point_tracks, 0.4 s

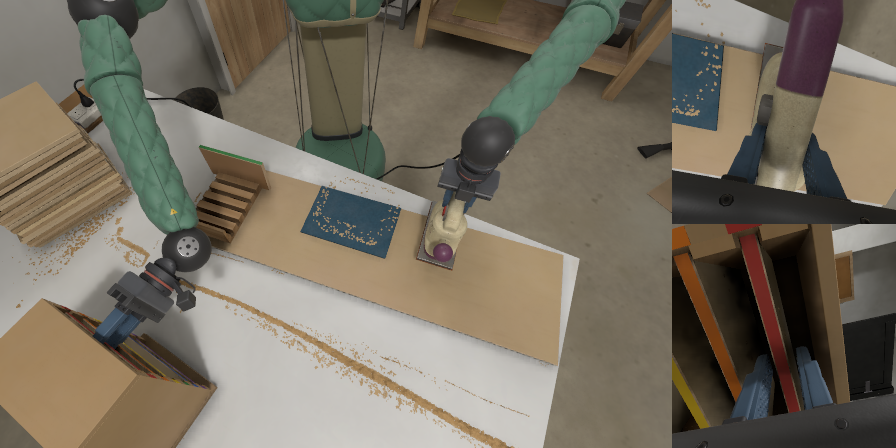R -393 205 573, -52 75 -41, -3 -49 -87, 25. L 279 -46 799, 3 49 87, 94 29 -20, 34. Base. Camera 1669, -3 -49 -87
0: (152.5, 286.1, 0.622)
1: (107.9, 347.9, 0.592)
2: (90.9, 342.9, 0.553)
10: (470.9, 171.2, 0.694)
11: (466.5, 206.5, 0.793)
12: (443.0, 199.9, 0.804)
base: (0.000, 0.000, 0.000)

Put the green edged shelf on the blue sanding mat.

0: (170.9, 250.5, 0.627)
1: (133.1, 311.0, 0.608)
2: (112.6, 303.3, 0.567)
10: (471.6, 169.5, 0.690)
11: (465.0, 204.6, 0.790)
12: (445.7, 199.2, 0.799)
